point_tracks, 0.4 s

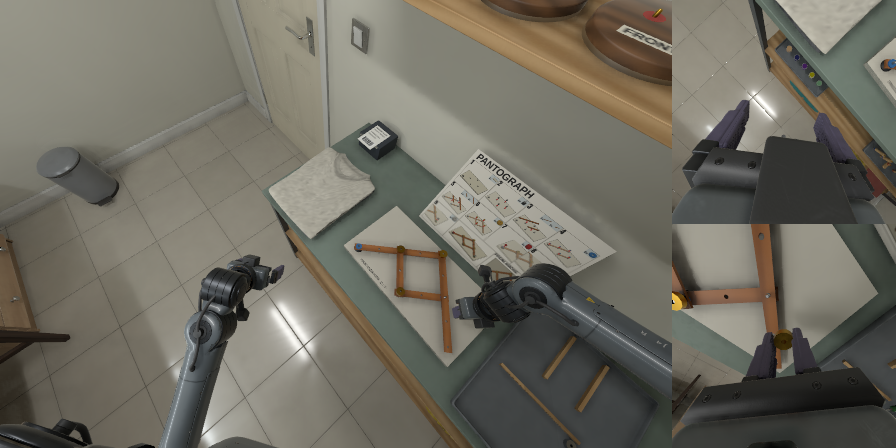R 360 252 720, 0 43 90, 100 -1 1, 25. L -207 121 720, 9 -4 100, 98 21 -8, 94. Base. Camera 859, 0 -43 -90
0: (484.2, 306.0, 0.611)
1: (453.6, 311.9, 0.719)
2: (469.5, 311.6, 0.720)
10: (243.4, 275.9, 0.600)
11: (281.5, 270.0, 0.716)
12: (243.2, 261.2, 0.724)
base: (0.000, 0.000, 0.000)

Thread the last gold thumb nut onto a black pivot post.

0: (474.2, 286.7, 0.632)
1: (450.7, 295.9, 0.739)
2: (457.2, 294.3, 0.741)
10: (243.4, 275.9, 0.600)
11: (281.5, 270.0, 0.715)
12: (243.3, 261.2, 0.724)
